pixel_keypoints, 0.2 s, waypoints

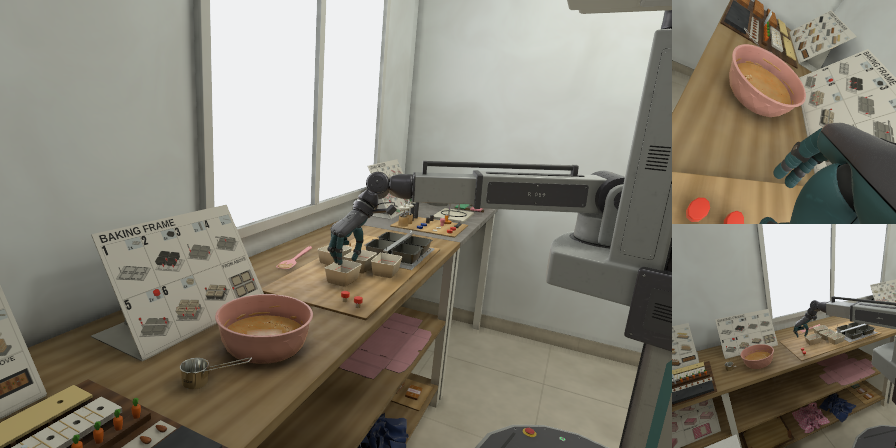R 30 98 1324, -3 97 26, -85 11 -52, 38, tips 15 21 122, 24 74 123, 7 74 123, -9 32 79, -18 32 70. Base. Camera 570, 4 -97 -25

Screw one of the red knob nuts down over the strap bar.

R510515510516572507501575512t500500500i500500500r500500499l500500500 B500499500
